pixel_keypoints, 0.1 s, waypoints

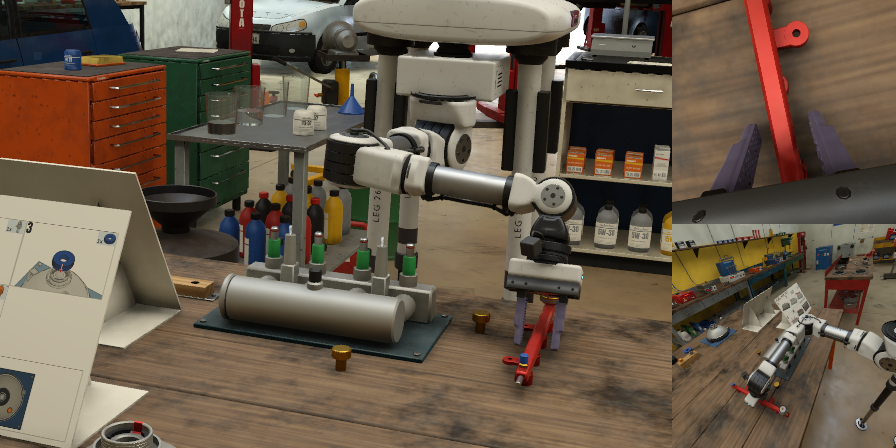R 312 180 1589, -16 98 -15, -95 -11 30, 45. Base. Camera 575, 4 -97 -24

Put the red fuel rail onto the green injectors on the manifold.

R708561500706676504690673497 B500500500
